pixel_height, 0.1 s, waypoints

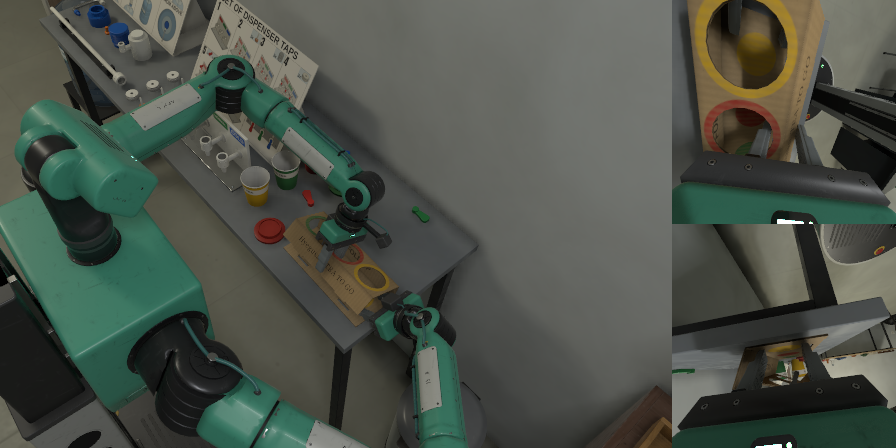R 125 1171 676, -50 60 62, -78 0 -63, 51. L 26 1124 750, -32 91 -26, -71 -41 -57, 34. Base. Camera 1189, 3 79 61, 100 -4 0

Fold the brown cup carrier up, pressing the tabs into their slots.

R370305009498501498500 L328263064500500500476 B500500500
